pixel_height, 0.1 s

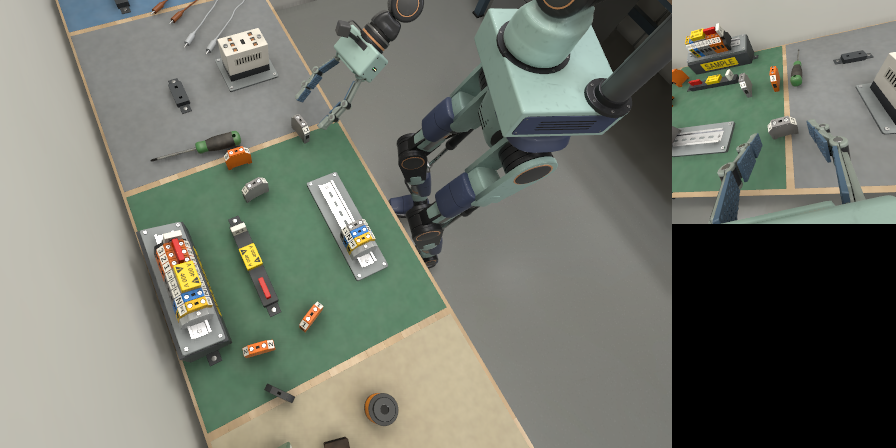R 17 735 596, -61 66 -43, -58 0 81, 80. Base. Camera 803, 8 92 39, 100 -9 0

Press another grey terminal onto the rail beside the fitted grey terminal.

R308118043501499500500
